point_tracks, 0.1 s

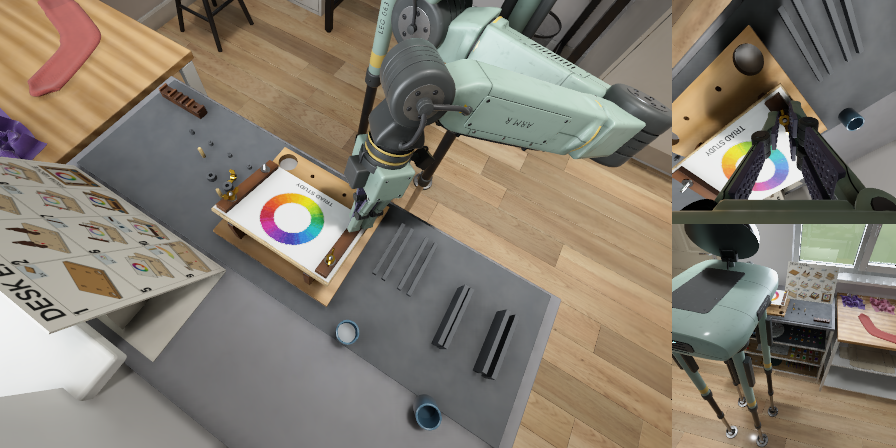R 40 -12 528, -19 57 80, 35 80 -48, 11. Base. Camera 1375, 5 -38 -92
0: (379.3, 166.2, 0.432)
1: (354.9, 209.0, 0.536)
2: (361.8, 223.0, 0.521)
base: (0.000, 0.000, 0.000)

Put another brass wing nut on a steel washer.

0: (378.9, 166.6, 0.433)
1: (351.8, 203.6, 0.543)
2: (364.9, 229.5, 0.515)
